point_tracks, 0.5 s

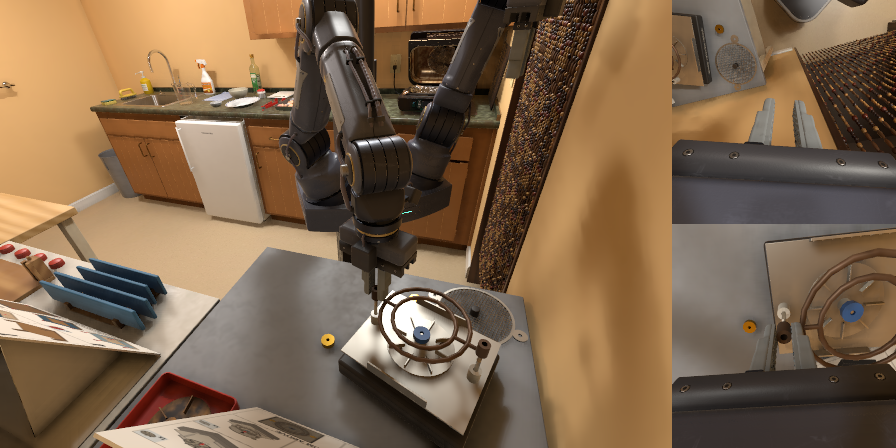R 68 110 517, 6 83 56, 77 31 -55, 15. L 322 -276 548, 7 83 55, 63 -47 62, 20. Base. Camera 539, -6 -83 -56
0: (376.0, 230.0, 0.450)
1: (366.5, 283.6, 0.527)
2: (384.2, 292.6, 0.507)
10: (534.7, -16.1, 0.481)
11: (517.8, 67.0, 0.560)
12: (511.9, 70.4, 0.536)
base: (0.000, 0.000, 0.000)

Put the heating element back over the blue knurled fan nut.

0: (375.4, 241.2, 0.463)
1: (370.2, 294.1, 0.535)
2: (380.0, 299.2, 0.524)
10: (534.6, -16.1, 0.481)
11: (517.8, 67.0, 0.560)
12: (511.9, 70.4, 0.536)
